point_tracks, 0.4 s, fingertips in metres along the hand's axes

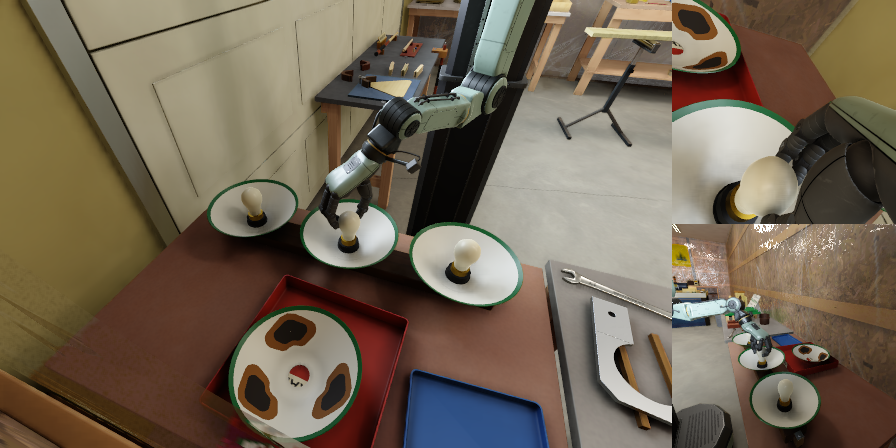R 29 -18 768, 1 72 70, -94 24 -24, 41, tips 17 26 148, 31 91 150, 8 82 148, -13 52 68. Base. Camera 1460, -1 -73 -69
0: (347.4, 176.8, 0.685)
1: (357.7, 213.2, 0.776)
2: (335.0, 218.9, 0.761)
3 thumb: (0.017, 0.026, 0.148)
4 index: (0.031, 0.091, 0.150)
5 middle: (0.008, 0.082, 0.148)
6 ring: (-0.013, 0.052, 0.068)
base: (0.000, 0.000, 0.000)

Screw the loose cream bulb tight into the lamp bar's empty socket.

0: (348.2, 177.9, 0.680)
1: (358.9, 214.5, 0.771)
2: (335.1, 220.3, 0.756)
3 thumb: (0.017, 0.025, 0.147)
4 index: (0.031, 0.092, 0.150)
5 middle: (0.008, 0.083, 0.148)
